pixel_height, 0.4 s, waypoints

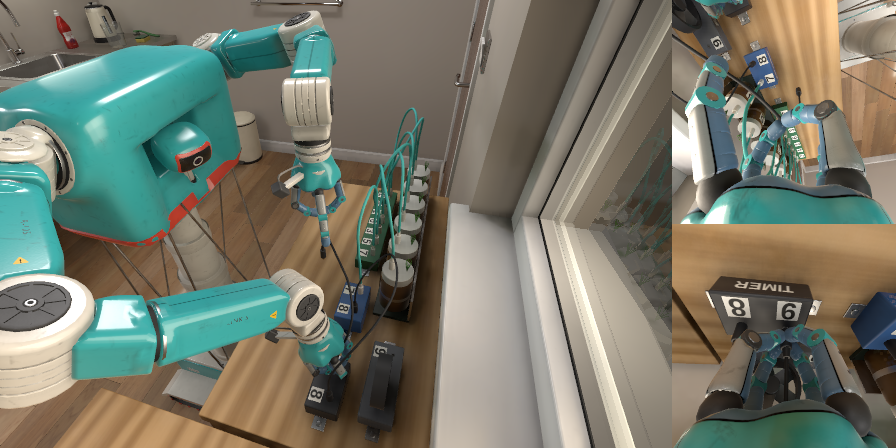R -22 613 297, 26 97 -3, 80 -20 56, 7, tips 0 -7 122, 10 0 122, 0 13 123, -10 0 122. L -44 401 488, 2 100 -3, -99 1 -17, 0, tips 0 6 111, 75 0 122, 0 -6 111, -76 0 122. Base. Camera 672, -2 66 75, 100 4 0

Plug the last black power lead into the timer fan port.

R335368046500500500493t500519487i471503477m500469476r527503479 L319214271500500500500t500493494i501500500m500512491r500500500 B500500500
